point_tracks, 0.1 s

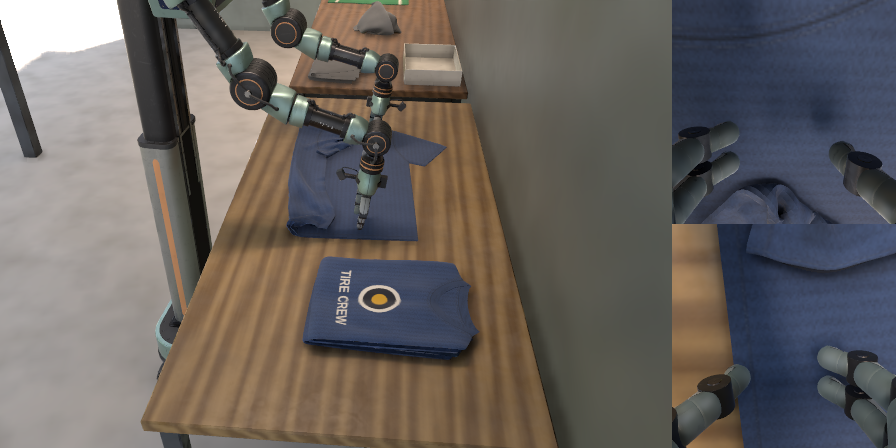R 66 -19 1549, -14 80 58, 8 -58 81, 46, tips 0 -32 146, 12 31 146, -12 31 147. L 122 -287 1922, -14 80 58, -8 58 -81, 61, tips 0 40 145, 12 -39 147, -12 -39 147. Base. Camera 924, 0 -82 -58
0: (367.9, 177.2, 1.479)
1: (359.5, 223.0, 1.522)
2: (360.5, 208.8, 1.576)
3: (0.000, -0.032, 0.146)
4: (0.012, 0.031, 0.146)
5: (-0.012, 0.031, 0.147)
10: (379.2, 101.3, 1.852)
11: (372.0, 140.9, 1.889)
12: (372.7, 129.5, 1.955)
13: (0.000, 0.040, 0.145)
14: (0.012, -0.039, 0.147)
15: (-0.012, -0.039, 0.147)
base: (0.000, 0.000, 0.000)

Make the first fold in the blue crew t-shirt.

0: (370.2, 172.8, 1.471)
1: (363.3, 219.1, 1.514)
2: (364.2, 205.0, 1.568)
4: (0.012, 0.031, 0.147)
10: (381.2, 98.0, 1.842)
11: (375.4, 138.1, 1.879)
12: (375.9, 126.7, 1.946)
